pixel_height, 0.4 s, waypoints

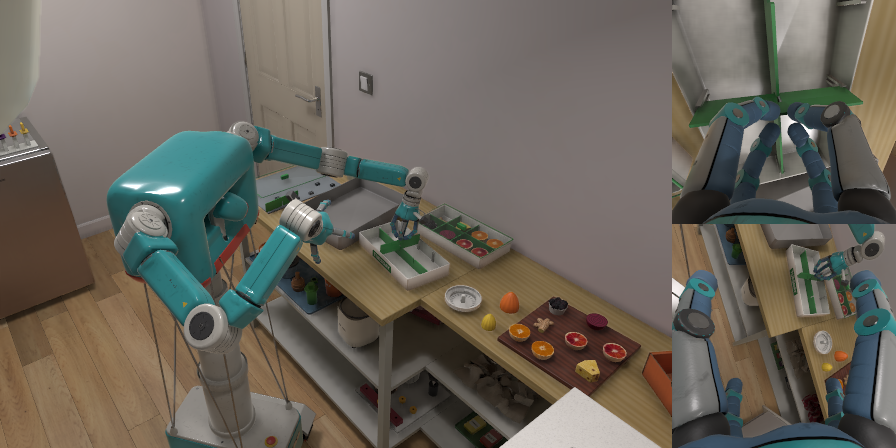R -54 762 1153, 18 64 75, 97 4 -26, 126, tips 0 -73 123, 72 0 123, 0 72 123, -72 0 123. L 195 1085 1605, -22 97 -10, -31 -16 -94, 14, tips 0 14 123, 14 0 123, 0 -14 123, -14 0 123. Base. Camera 1172, -2 54 84, 100 3 0

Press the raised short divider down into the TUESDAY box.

R322231410 L400234091513501475499t500500500i500500500m500500500r500500500 B500500500
